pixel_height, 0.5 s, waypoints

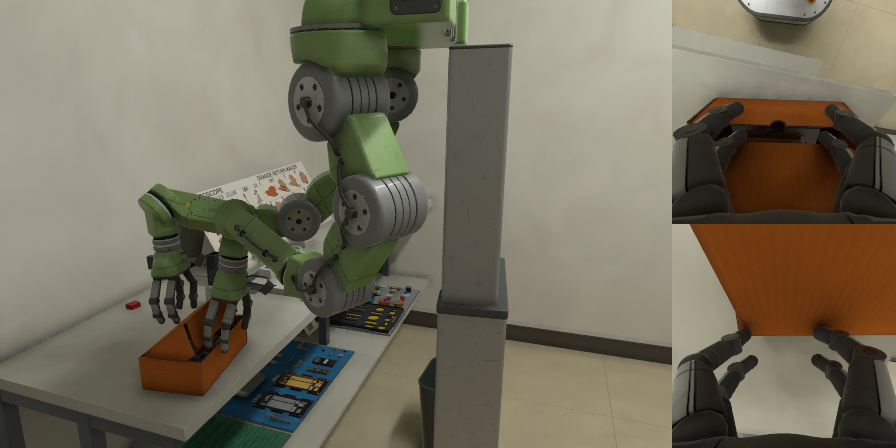R -377 497 1138, 7 100 -2, -20 -1 -98, 68, tips 18 -44 146, 18 40 146, -18 41 146, -18 -41 146. L -243 508 1040, -15 99 3, -21 0 -98, 90, tips 18 53 147, 18 -53 146, -18 -53 147, -18 51 147. Base. Camera 596, 0 25 97, 100 2 0

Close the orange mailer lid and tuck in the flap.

R199297134503500512503t500500500i500504501m500501500r500498500 L228332089498499495499t500500500i500500500m500501500r500501500 B500500500
